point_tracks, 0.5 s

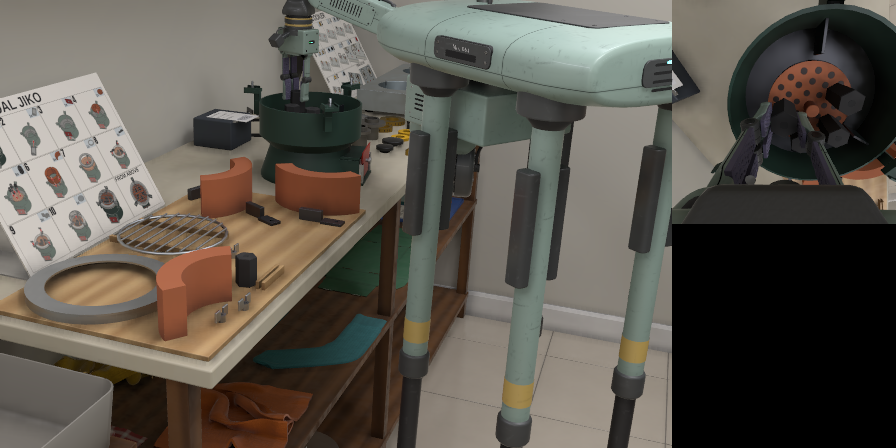R -90 -306 2024, -3 94 35, 75 25 -61, 30. Base. Camera 606, 3 -94 -35
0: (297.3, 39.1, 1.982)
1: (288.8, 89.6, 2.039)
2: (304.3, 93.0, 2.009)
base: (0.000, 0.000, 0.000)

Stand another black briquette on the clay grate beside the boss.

0: (297.1, 49.1, 1.990)
1: (290.2, 99.5, 2.043)
2: (302.3, 102.3, 2.019)
